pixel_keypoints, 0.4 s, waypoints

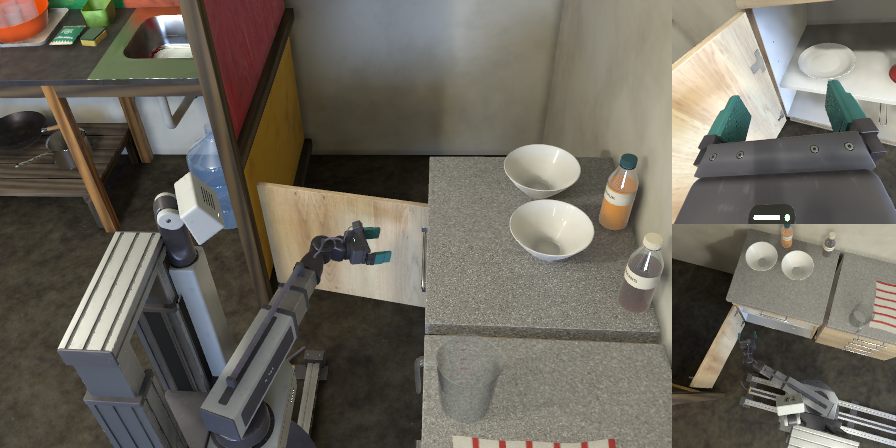R 133 61 2004, 96 -8 28, 26 65 -71, 94. Camera 2040, -9 -72 -69

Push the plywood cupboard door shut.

R502498465536474467549513465
